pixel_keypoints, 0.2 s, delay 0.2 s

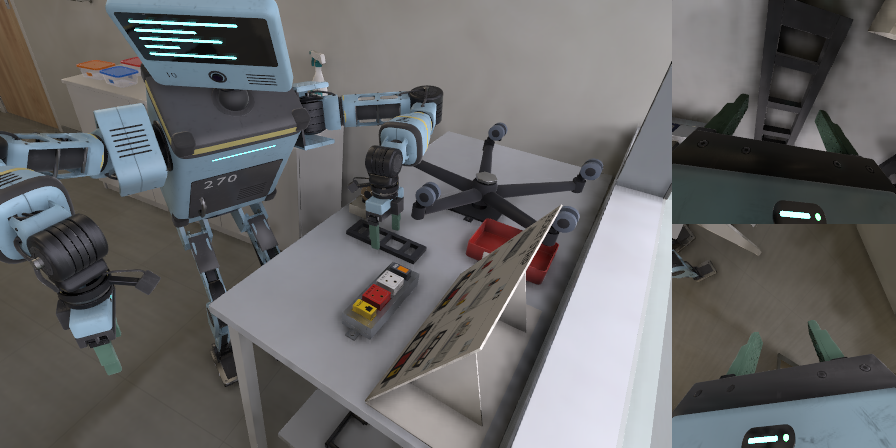R -361 201 675, -3 82 57, 40 53 -75, 65. L 132 28 1103, 8 86 51, 59 -45 66, 94. Base. Camera 681, 2 -82 -58

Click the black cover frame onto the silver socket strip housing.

R255604500 L548458505559504504537534505
